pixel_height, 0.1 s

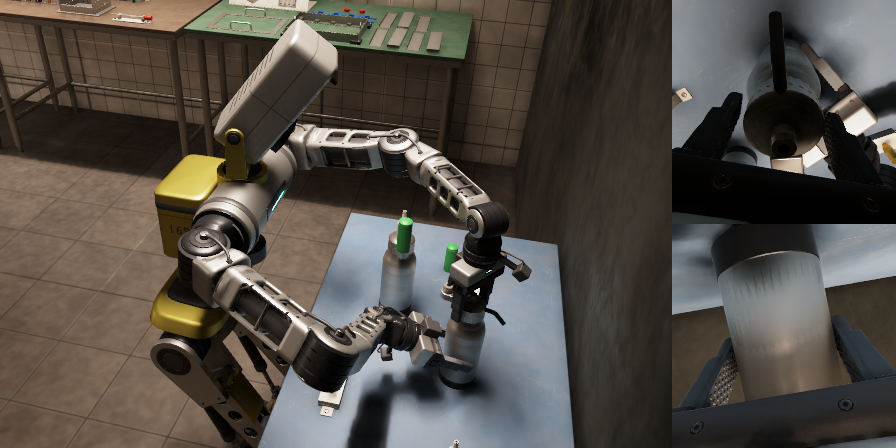R 290 971 936, 90 42 9, -10 0 100, 77. L 291 847 937, 0 100 -1, -78 0 -63, 70. Base. Camera 1050, 2 57 82, 100 -3 0

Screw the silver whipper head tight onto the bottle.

R460350078500500500490 L470304209501493500500 B500500500
